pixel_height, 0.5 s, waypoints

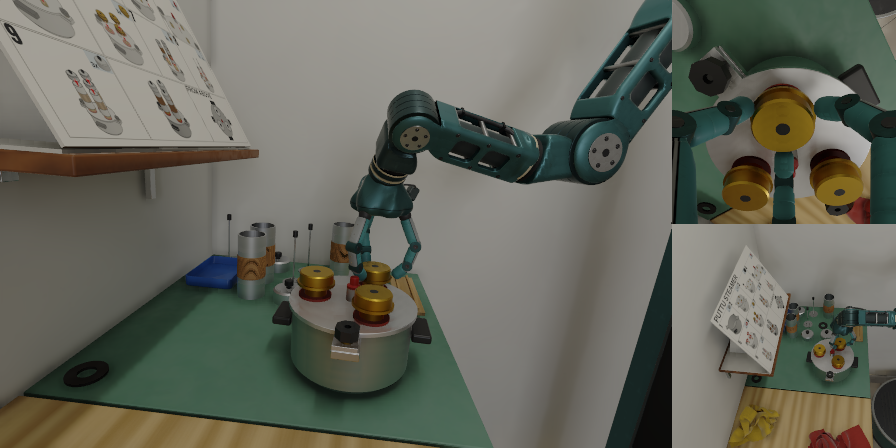R 80 195 545, 0 100 0, 29 0 -96, 56, tips 0 -37 153, 32 19 152, -30 17 152. Base. Camera 341, 2 22 97, 100 -7 0

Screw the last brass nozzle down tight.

R374266146499391500493t500505500i498499501m502499501 B500500500
